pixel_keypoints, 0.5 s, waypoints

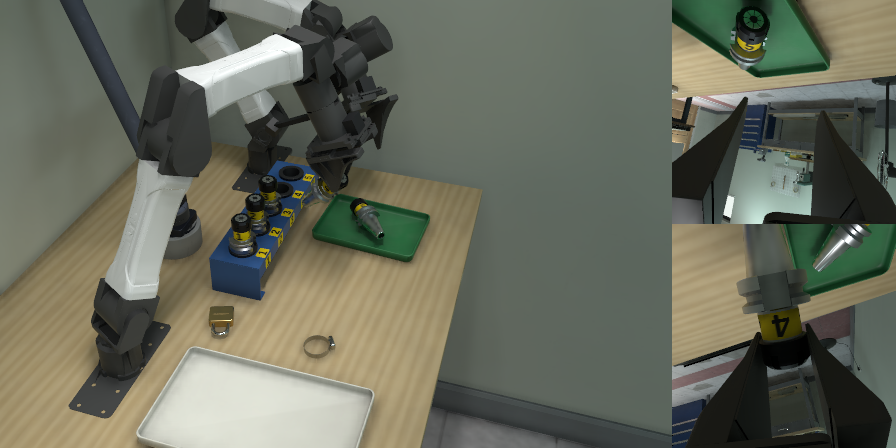R 1 -75 1250, 41 79 46, 41 -61 68, 33. L 57 -150 1417, 34 94 -3, 85 -30 42, 54. Camera 851, 2 -80 -60

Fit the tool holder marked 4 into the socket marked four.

R407315562460381538466363535 L507299500544377500512392500
